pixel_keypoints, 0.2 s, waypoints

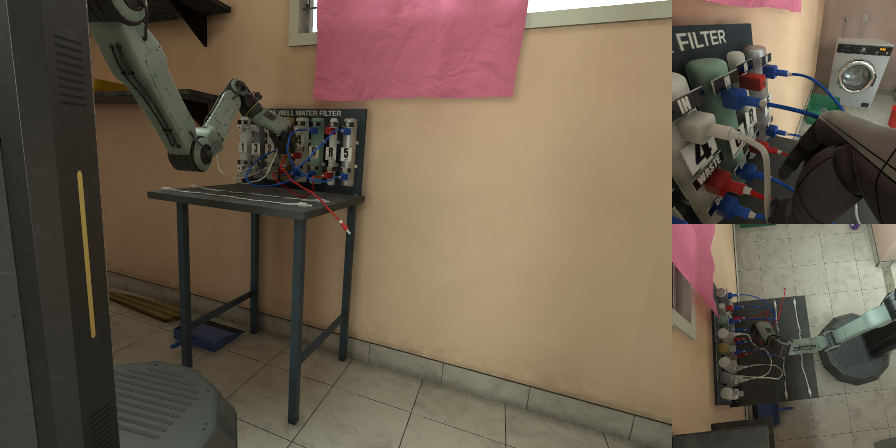R -187 -286 1358, 18 73 66, 91 13 -39, 15, tips 19 31 149, 20 79 150, 8 52 89, -14 48 80. Base. Camera 887, 5 -98 -20

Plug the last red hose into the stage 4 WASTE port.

R437341466441385469452386466t501500500i500500500m500500500r500500500 B500500500
